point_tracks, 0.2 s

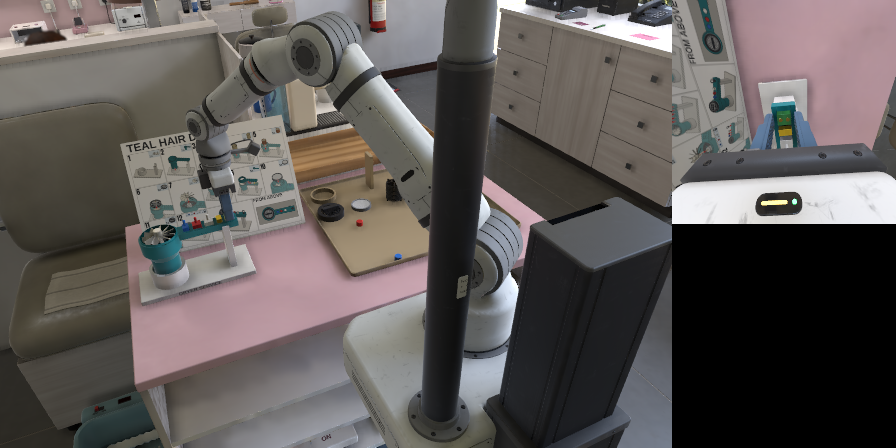R -255 -30 1174, 7 83 55, 37 49 -79, 29. Base. Camera 771, -6 -83 -56
0: (216.1, 164.4, 1.109)
1: (224.4, 205.6, 1.193)
2: (228.4, 215.3, 1.155)
base: (0.000, 0.000, 0.000)

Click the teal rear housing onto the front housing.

0: (223.1, 154.9, 1.105)
1: (230.5, 197.1, 1.190)
2: (235.8, 206.2, 1.152)
